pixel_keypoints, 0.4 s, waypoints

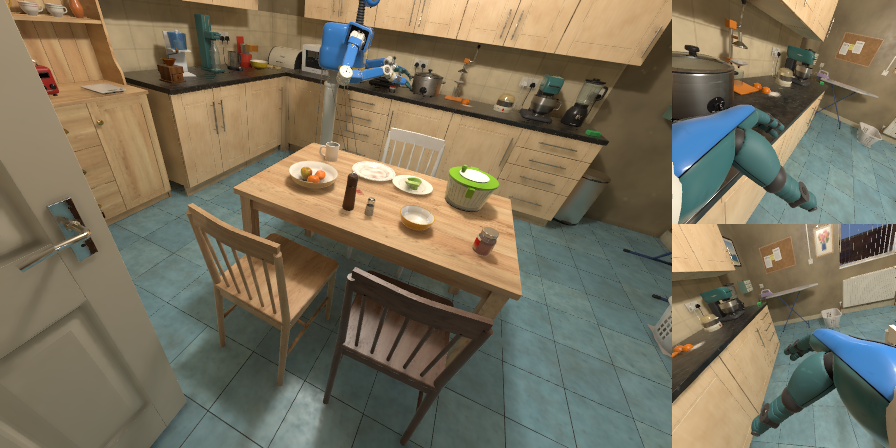R 526 -1063 2168, 42 10 90, 80 43 -42, 96, tips 15 -12 123, 21 106 124, 4 106 125. L 625 -1316 2523, 25 93 -25, -91 14 -39, 96, tips 15 12 123, 22 -105 124, 4 -106 126. Base. Camera 525, 12 -80 -58

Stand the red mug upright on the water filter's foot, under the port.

R563281500560292500573297500 L564266500563281500573282500t500500500i500501500m500500500 B536484406
